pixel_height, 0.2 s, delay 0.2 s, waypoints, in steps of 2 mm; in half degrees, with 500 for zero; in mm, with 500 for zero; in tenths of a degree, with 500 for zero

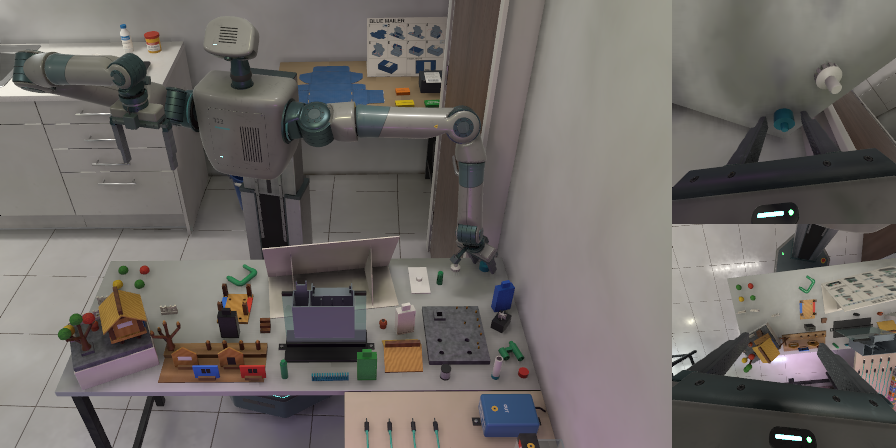R -517 907 1392, 0 100 0, 97 0 -26, 128. L 482 1471 1567, 36 87 35, -70 0 71, 62. Base. Camera 1491, -1 63 77, 100 2 0

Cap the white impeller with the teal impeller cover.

R149160292500500500500 L483264010500500500438 B500500500
